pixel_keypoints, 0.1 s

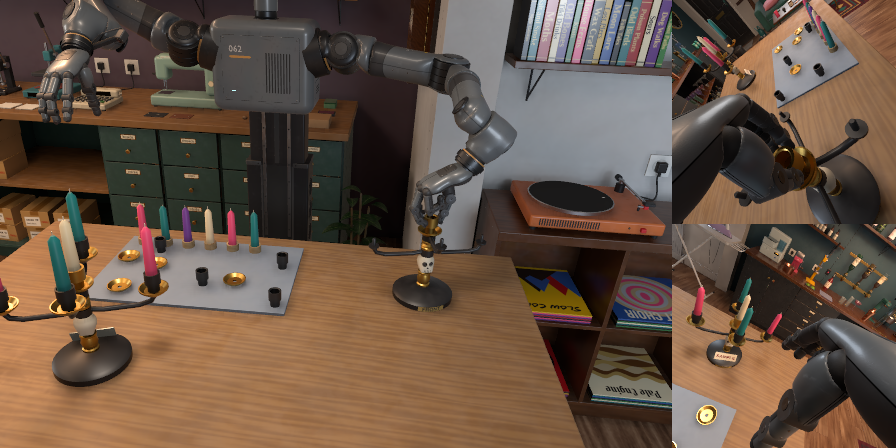R -544 -236 1120, 8 95 29, -18 30 -94, 96, tips 17 -13 122, 29 106 123, 6 107 125, -18 107 121. L 208 -13 1161, -5 90 44, 99 -2 15, 22, tips 19 -25 123, 25 -64 125, 6 -63 124, -14 -43 56. Camera 1557, 3 -90 -44

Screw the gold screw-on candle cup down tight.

R232245500 L600412500599489500588490500t499467487i498520492m500516493r500500500
